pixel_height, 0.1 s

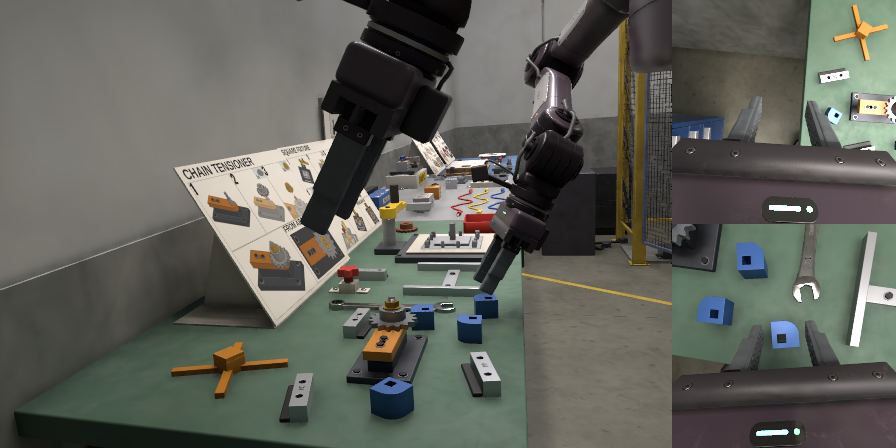R 213 261 828, -50 87 4, 8 0 100, 46. L -9 66 424, -47 87 15, 31 0 95, 48. Base. Camera 319, -1 18 98, 100 8 0

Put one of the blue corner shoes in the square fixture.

R485290040500499500500 L331207252500500500500 B500500500
